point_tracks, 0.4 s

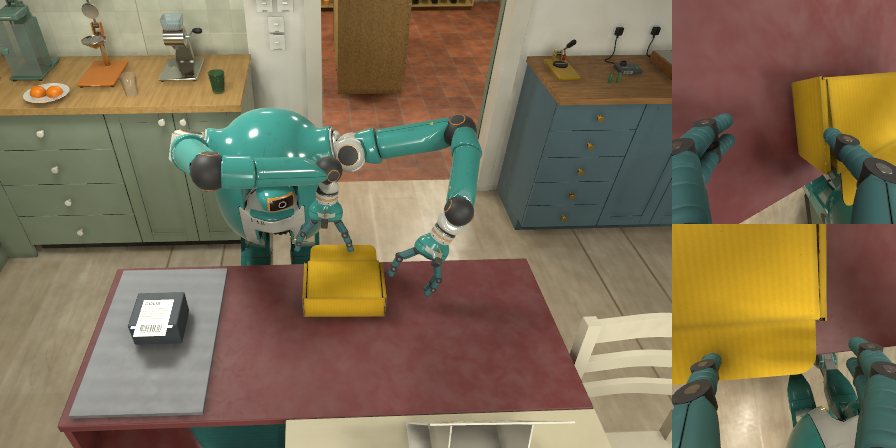R -34 61 1494, -6 85 52, -100 -5 -4, 126, tips 0 -75 146, 12 74 146, -12 74 146. L 195 148 1422, -47 76 44, -88 -44 -17, 93, tips 0 51 147, 12 -60 147, -12 -60 147. Base. Camera 1113, 0 -76 -64
0: (325.3, 207.8, 1.431)
1: (349.0, 246.0, 1.497)
2: (297.0, 243.6, 1.491)
3: (0.000, -0.075, 0.146)
4: (0.012, 0.074, 0.146)
5: (-0.012, 0.074, 0.146)
10: (432.8, 245.0, 1.369)
11: (389.8, 269.4, 1.412)
12: (426.2, 287.5, 1.431)
13: (0.000, 0.051, 0.147)
14: (0.012, -0.060, 0.147)
15: (-0.012, -0.060, 0.147)
base: (0.000, 0.000, 0.000)

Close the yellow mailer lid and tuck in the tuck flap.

0: (327.6, 211.0, 1.440)
1: (349.6, 249.0, 1.508)
2: (298.1, 245.4, 1.500)
3: (0.000, -0.074, 0.146)
10: (432.7, 253.3, 1.349)
11: (384.3, 266.9, 1.402)
12: (419.6, 297.8, 1.405)
13: (0.000, 0.062, 0.146)
